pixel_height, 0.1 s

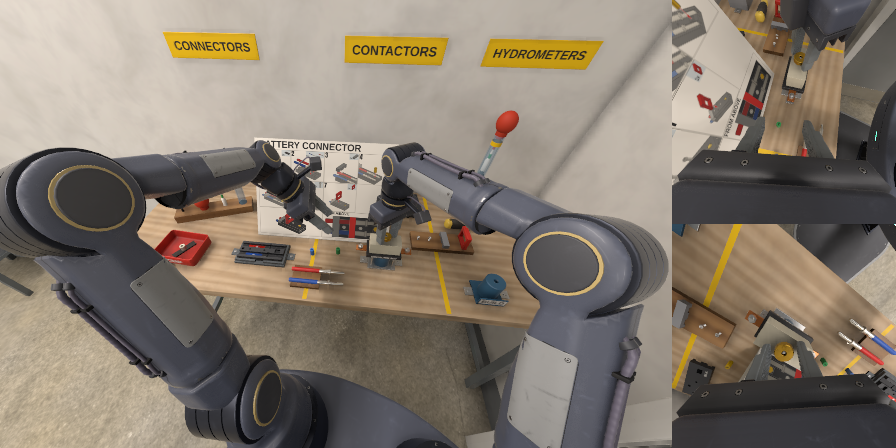R 136 491 429, 0 100 0, -84 0 -54, 37. L -22 454 451, 62 79 3, 4 0 -100, 54. Base. Head 21 46. Camera 609, 0 72 69, 100 0 0

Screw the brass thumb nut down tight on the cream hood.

R386235118499440500500 L326219154 B500500500 E500500
